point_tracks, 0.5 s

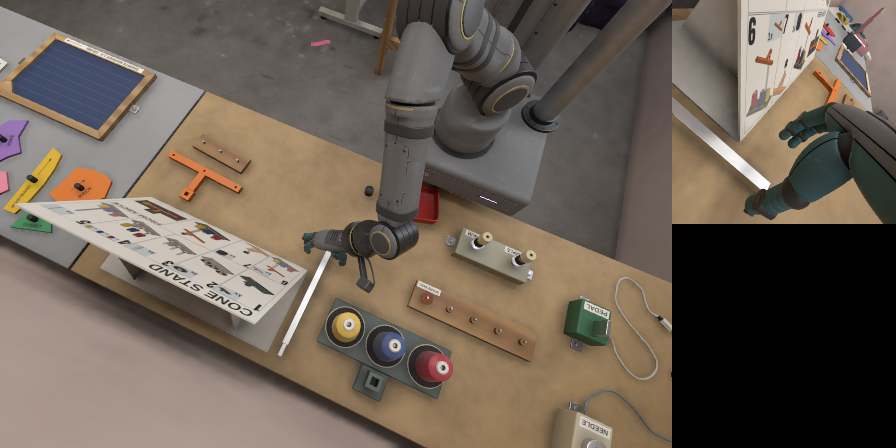R -23 67 724, -8 41 91, -92 -39 10, 64, tips 13 1 105, 18 77 106, 3 78 106. Base. Camera 761, 5 -36 -93
0: (327.5, 232.4, 0.615)
1: (342.3, 262.0, 0.720)
2: (306.5, 246.5, 0.728)
3: (0.013, 0.001, 0.105)
4: (0.018, 0.077, 0.106)
5: (0.003, 0.078, 0.106)
base: (0.000, 0.000, 0.000)

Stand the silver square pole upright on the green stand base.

0: (327.3, 234.5, 0.628)
1: (339.8, 262.4, 0.733)
2: (308.7, 248.3, 0.741)
3: (0.012, 0.007, 0.105)
4: (0.018, 0.070, 0.106)
5: (0.003, 0.070, 0.106)
